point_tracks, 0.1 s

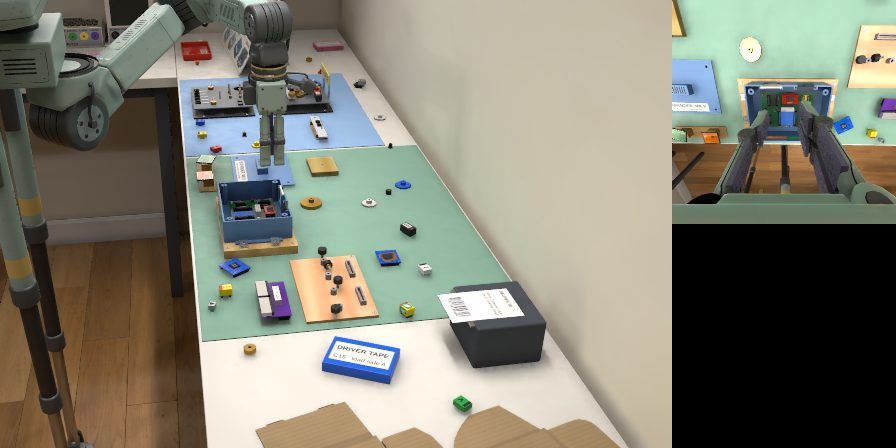R -124 -138 1580, -2 87 48, 19 48 -86, 37. Base. Camera 1578, 2 -88 -48
0: (268.3, 89.6, 1.522)
1: (267.7, 144.1, 1.605)
2: (271.5, 156.4, 1.555)
base: (0.000, 0.000, 0.000)

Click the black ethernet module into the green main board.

0: (268.5, 89.8, 1.522)
1: (267.7, 144.1, 1.605)
2: (271.6, 156.4, 1.556)
base: (0.006, 0.016, 0.000)
